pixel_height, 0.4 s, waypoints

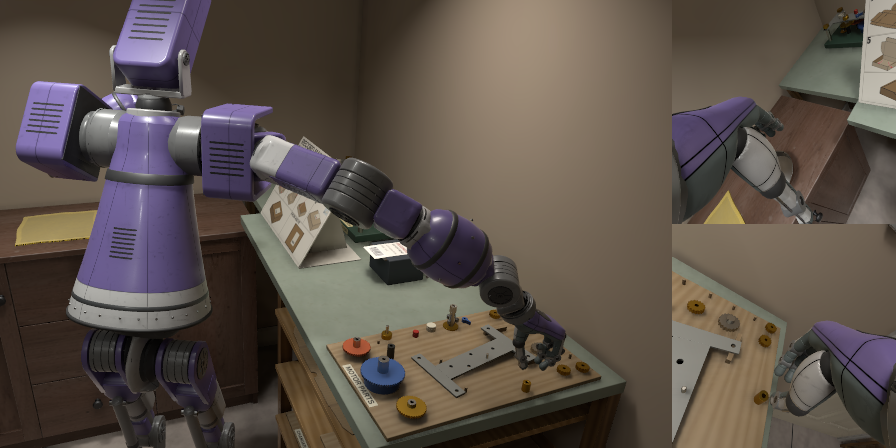R 406 645 869, 3 100 0, 98 -3 19, 20, tips 15 29 124, 24 64 125, 6 64 125, -10 40 66. L -455 480 1604, 0 100 0, -17 0 -99, 96, tips 15 12 123, 21 -106 124, 4 -106 125, -13 -107 122. Base. Camera 725, 2 39 92, 100 -4 0

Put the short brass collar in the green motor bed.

R525381031501500500501t500500500m500500500r500499499 L177154245500500500500 B500500501
